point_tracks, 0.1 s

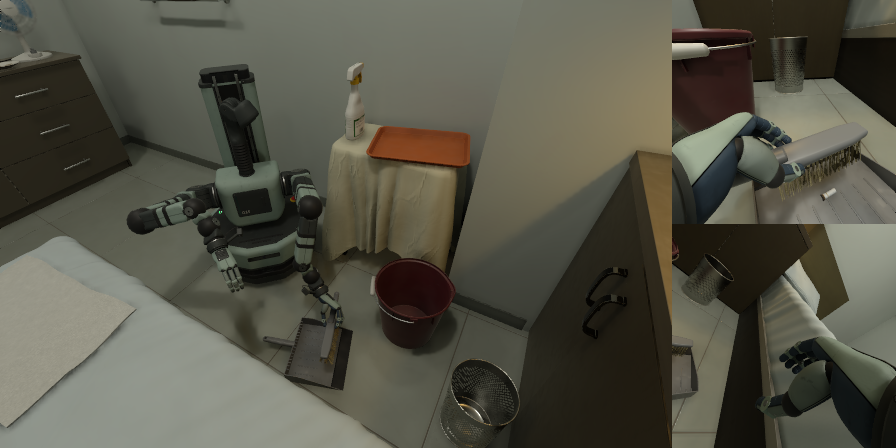R -311 185 1009, 23 91 36, 46 22 -86, 55, tips 13 5 104, 18 73 105, 3 73 105, -11 73 102. L -20 383 1211, -9 99 -9, -98 -7 18, 30, tips 11 -18 104, 16 -60 105, 3 -61 105, -12 -57 103. Camera 1191, -5 -77 -64
0: (223.2, 248.2, 0.967)
1: (234.5, 277.1, 1.041)
2: (239.2, 286.0, 0.977)
3: (0.013, 0.005, 0.104)
4: (0.018, 0.073, 0.105)
5: (0.003, 0.073, 0.105)
6: (-0.011, 0.073, 0.102)
10: (332.6, 291.9, 1.222)
11: (323.3, 323.0, 1.216)
12: (336.1, 324.7, 1.207)
13: (0.011, -0.018, 0.104)
14: (0.016, -0.060, 0.105)
15: (0.003, -0.061, 0.105)
16: (-0.012, -0.057, 0.103)

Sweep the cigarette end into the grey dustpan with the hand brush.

0: (223.2, 248.2, 0.967)
1: (234.5, 277.1, 1.042)
2: (239.2, 286.0, 0.977)
3: (0.012, 0.004, 0.104)
5: (0.004, 0.073, 0.105)
10: (332.4, 291.5, 1.221)
11: (325.0, 322.9, 1.213)
12: (333.9, 324.1, 1.207)
13: (0.016, -0.057, 0.086)
14: (0.017, -0.036, 0.097)
15: (0.004, -0.048, 0.101)
16: (-0.010, -0.053, 0.101)
